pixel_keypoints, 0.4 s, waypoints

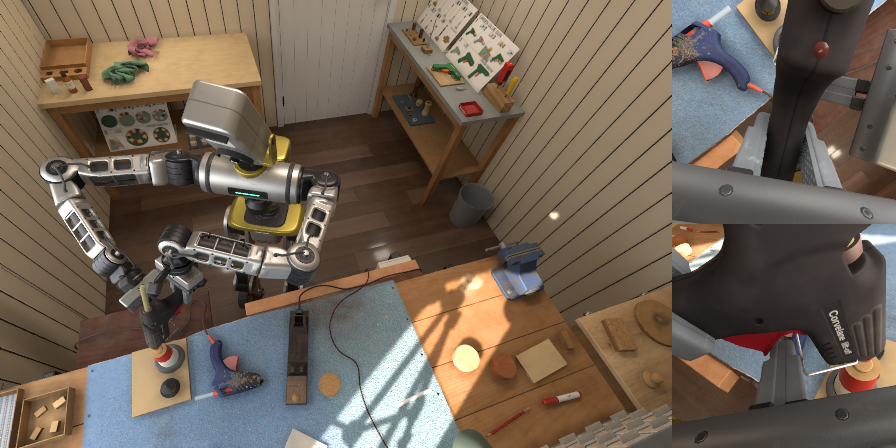R -446 246 924, 68 71 20, -55 66 -51, 0. L -406 187 899, -23 72 66, -84 -49 24, 28. Base. Camera 2030, 9 -56 -83

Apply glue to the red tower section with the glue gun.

R305587500342627500336636500 L343560500343600495349606503 B500500500
